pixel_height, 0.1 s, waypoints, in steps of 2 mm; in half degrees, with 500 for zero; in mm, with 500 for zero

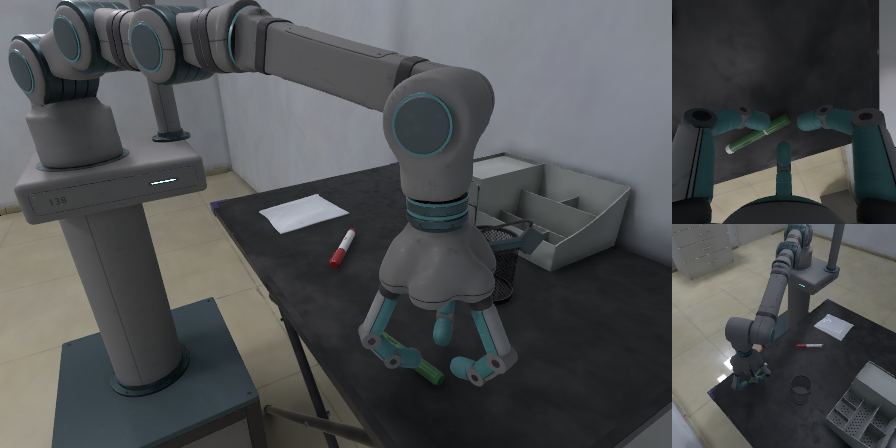R 105 356 362, 6 100 -3, -37 -1 -93, 41, tips 0 -31 161, 26 15 160, -26 15 160. Camera 1129, -2 43 90, 100 4 0

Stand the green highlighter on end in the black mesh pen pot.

R436367381500498501499t500500500i500500500m500500500
